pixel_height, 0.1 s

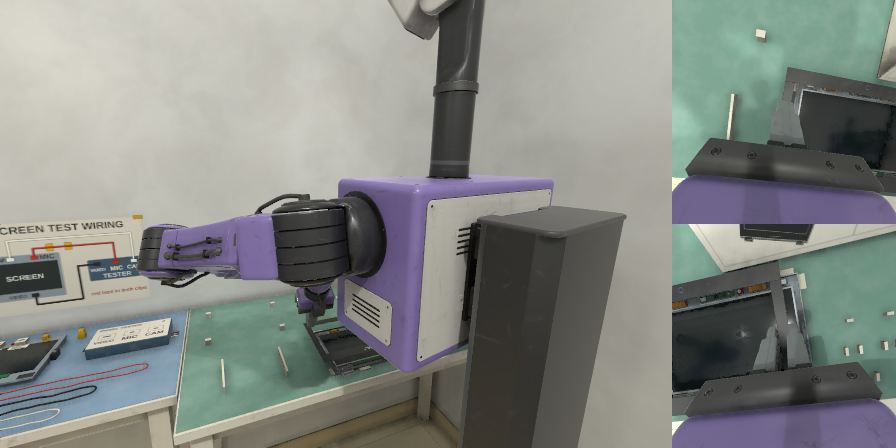R 200 484 873, -16 90 41, 93 0 36, 15. L -70 451 797, -16 90 40, 93 0 36, 0. Base. Camera 538, 0 21 98, 100 -1 0

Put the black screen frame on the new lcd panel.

R406320042500499500494 L315317088500499500501 B500500500
